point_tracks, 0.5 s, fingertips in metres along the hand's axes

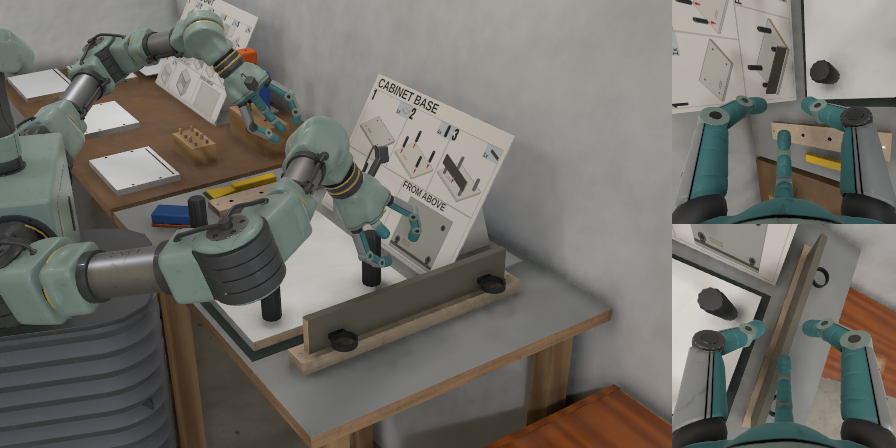R 93 29 1446, 51 59 63, 43 46 -78, 50, tips 0 -33 147, 28 16 146, -28 17 147. L -107 -194 1799, 63 73 26, -53 65 -54, 45, tips 0 31 147, 26 -16 146, -27 -15 146. Base. Camera 858, -3 -88 -47
0: (355.6, 195.6, 1.371)
1: (382.0, 230.8, 1.474)
2: (402.8, 251.0, 1.419)
3 thumb: (0.000, -0.033, 0.147)
4 index: (0.028, 0.016, 0.146)
5 middle: (-0.028, 0.017, 0.147)
10: (242.5, 80.4, 1.767)
11: (272.5, 136.2, 1.781)
12: (290.8, 116.8, 1.816)
13 thumb: (0.000, 0.031, 0.147)
14 index: (0.026, -0.016, 0.146)
15 middle: (-0.027, -0.015, 0.146)
base: (0.000, 0.000, 0.000)

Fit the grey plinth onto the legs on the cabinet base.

0: (353.3, 230.9, 1.353)
1: (386.7, 254.6, 1.458)
2: (411.8, 272.9, 1.404)
3 thumb: (0.000, -0.033, 0.146)
10: (233.0, 79.4, 1.789)
11: (271.8, 128.2, 1.793)
12: (287.6, 107.1, 1.827)
14 index: (0.026, -0.015, 0.146)
